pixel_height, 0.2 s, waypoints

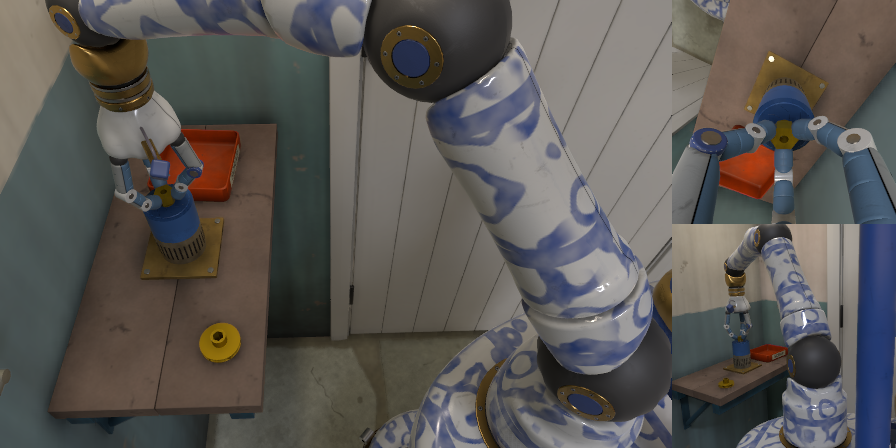R -219 504 458, 1 100 0, -100 1 2, 17, tips 0 -17 145, 15 8 145, -14 8 145. Base. Camera 632, 0 78 62, 100 -1 0

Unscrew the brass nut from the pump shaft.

R162189127499402500485t500516492i480488488m521489487 B501499500
